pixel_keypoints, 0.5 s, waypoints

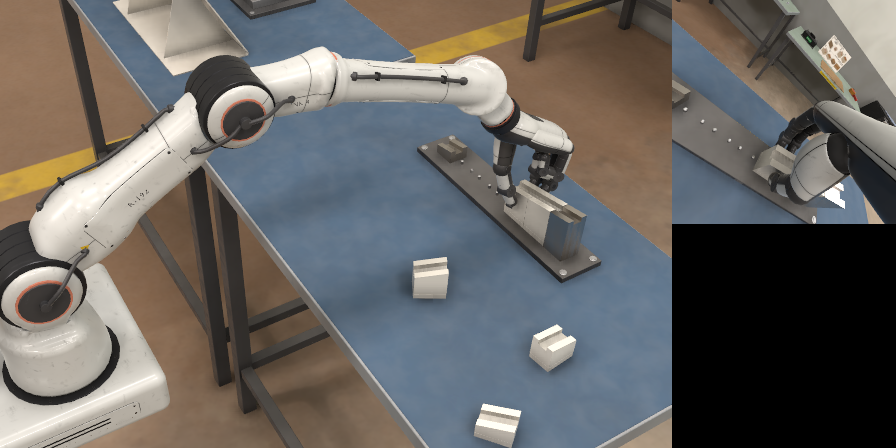R 341 -58 1563, 7 83 56, 87 -33 37, 37, tips 21 36 176, 34 94 178, 9 94 178, -14 61 79, -31 60 72. Base. Camera 1050, 0 -75 -66

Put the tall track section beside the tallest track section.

R690362500671459498703440502t500491500i500511500m500510500r500499502l500499502 B500500500
